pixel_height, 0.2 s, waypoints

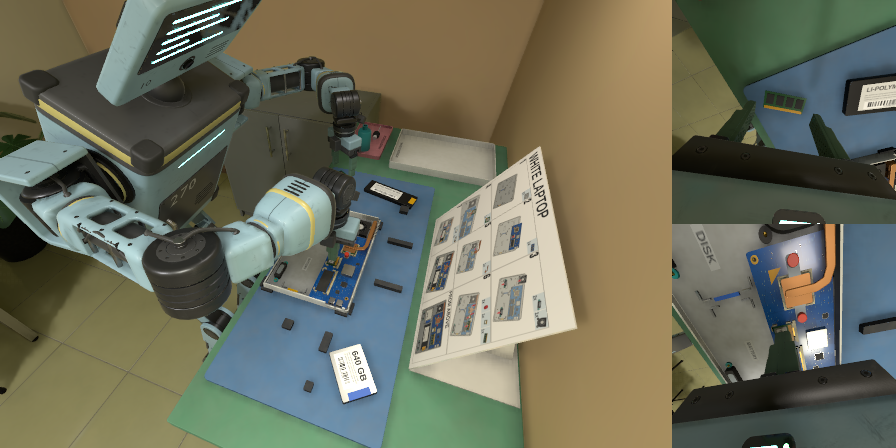R -3 601 497, 0 100 0, 94 0 -33, 0. L 28 595 863, 0 100 0, 60 0 -80, 76. Base. Camera 646, 0 71 71, 100 -1 0

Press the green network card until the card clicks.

R332255038500500500500 B500500500
